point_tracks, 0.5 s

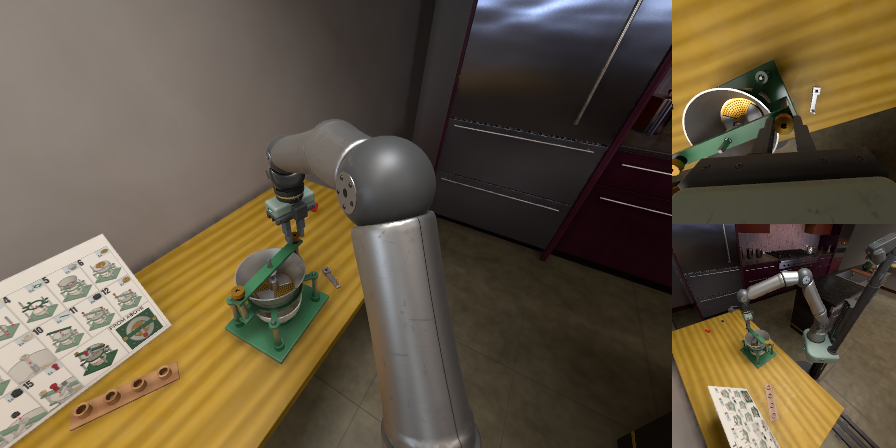R -107 29 748, 0 78 62, 75 -42 52, 26. Base. Camera 703, 0 -78 -62
0: (289.0, 195.1, 0.673)
1: (286.3, 238.2, 0.736)
2: (301.0, 230.3, 0.760)
base: (0.000, 0.000, 0.000)

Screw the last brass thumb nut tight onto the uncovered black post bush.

0: (289.2, 195.1, 0.673)
1: (293.9, 241.5, 0.726)
2: (293.7, 227.1, 0.770)
